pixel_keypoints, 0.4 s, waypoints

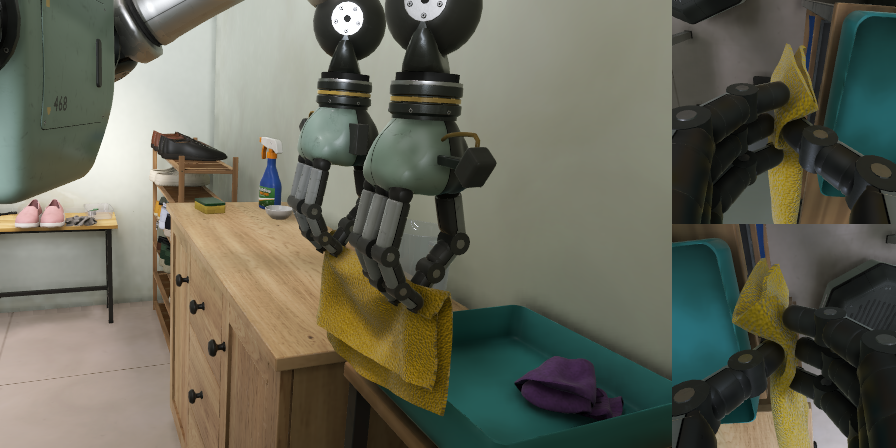R 66 54 487, -5 97 22, -92 4 -39, 5, tips 0 -9 143, 23 8 145, 0 14 147, -23 8 145. L -3 15 629, -8 97 21, 91 -2 41, 3, tips 0 8 143, 23 -6 145, 0 -13 147, -23 -6 146. Base. Camera 353, 7 -97 -22

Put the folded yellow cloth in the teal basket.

R641503601636678593619681599t500504498i500499499m500494498r500500500 L555454582552595577539596581t500497498i500499500m500507498r500499500
